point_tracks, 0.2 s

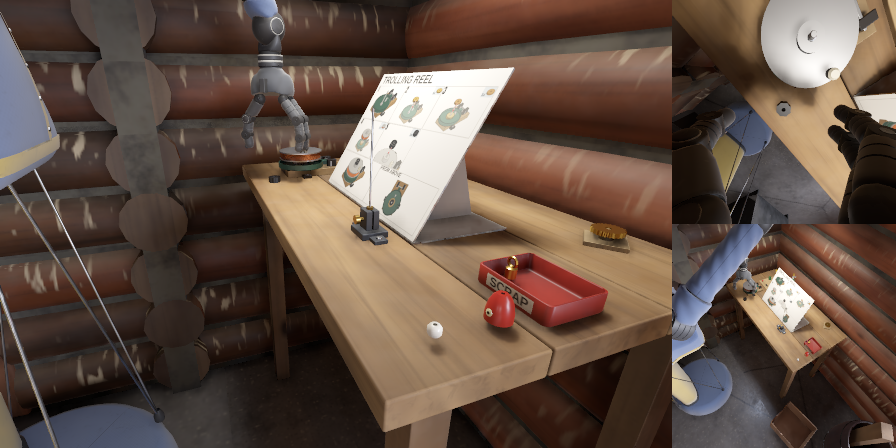R -158 -214 945, 0 93 36, 94 12 -31, 130, tips 0 -77 177, 15 76 179, -15 74 178. Base. Camera 1083, 0 -93 -36
0: (271.4, 91.8, 0.902)
1: (249.1, 139.4, 0.968)
2: (300.5, 142.3, 0.922)
3: (0.000, -0.077, 0.177)
4: (0.015, 0.076, 0.179)
5: (-0.015, 0.074, 0.178)
base: (0.000, 0.000, 0.000)

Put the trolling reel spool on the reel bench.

0: (274.6, 86.7, 0.906)
1: (254.4, 134.6, 0.968)
2: (300.9, 136.9, 0.930)
3: (0.000, -0.071, 0.177)
4: (0.015, 0.065, 0.179)
5: (-0.015, 0.062, 0.178)
